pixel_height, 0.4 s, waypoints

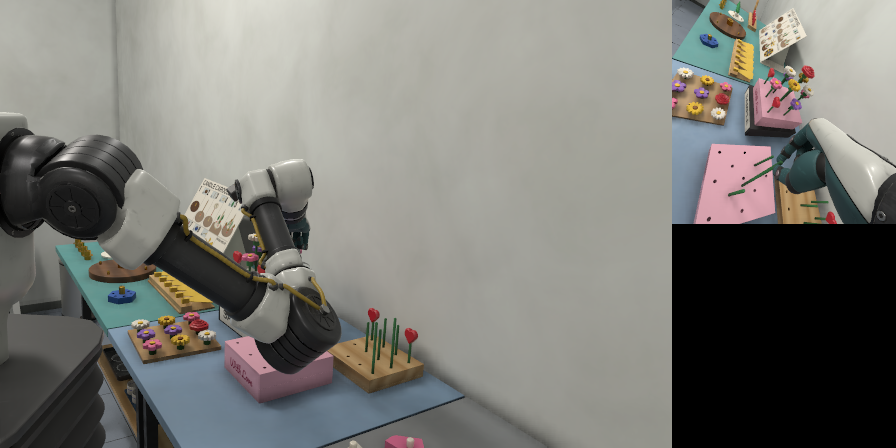R -95 347 1107, 0 100 0, -7 0 100, 0, tips 16 37 124, 17 55 126, 6 44 69, -10 41 60, -21 40 55. Base. Camera 587, 1 22 98, 100 -5 0

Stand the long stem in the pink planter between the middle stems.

R278266238500500500501t500503499i500497499m500500500r500500500l500499501 B500500500
